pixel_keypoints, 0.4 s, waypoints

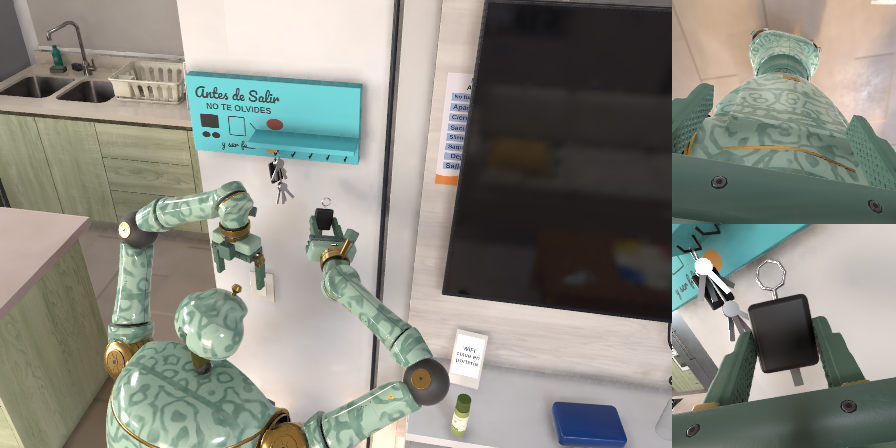R -31 -4 1461, -20 -67 71, 94 7 33, 47. L -229 123 1386, -1 83 56, 85 30 -43, 110. Camera 1404, 1 -83 -56

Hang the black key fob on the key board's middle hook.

R483499493457445479479439475 L400514500
